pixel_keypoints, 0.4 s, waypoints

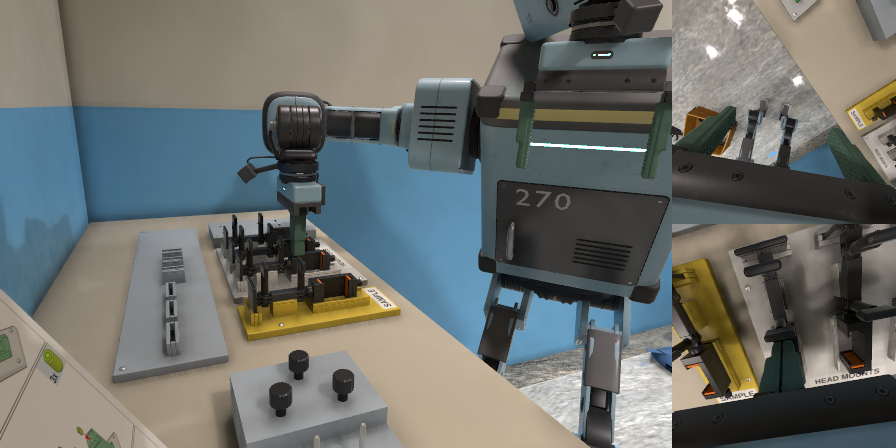R -68 42 744, -3 96 26, -36 -26 89, 1. L 270 -68 462, -2 96 27, -87 -15 47, 110. Base. Camera 300, 2 -96 -27

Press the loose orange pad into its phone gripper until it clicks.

R461436501463539505459535498 L765230499 B500500500
